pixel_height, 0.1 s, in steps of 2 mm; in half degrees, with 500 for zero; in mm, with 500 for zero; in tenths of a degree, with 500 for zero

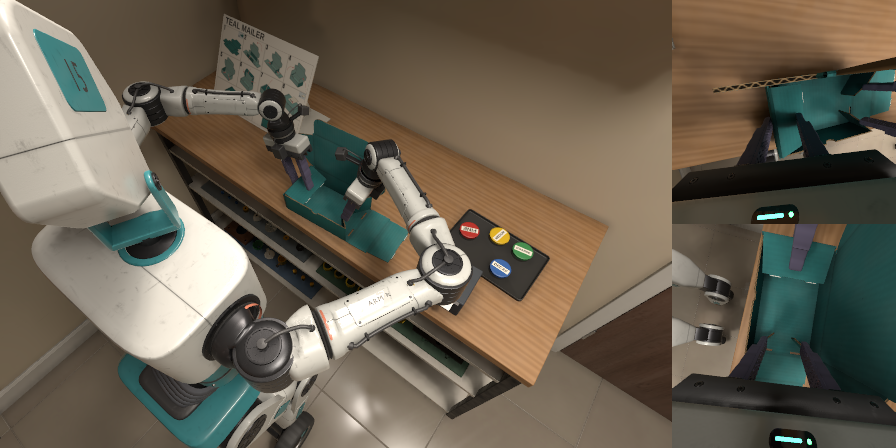R 28 831 615, -22 96 17, 56 -2 83, 61. L -118 839 714, 20 97 -15, 81 -25 -54, 44. Base. Camera 1701, -2 83 56, 100 2 0

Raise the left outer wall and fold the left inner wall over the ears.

R353211427496501499501 L303185424509500513489
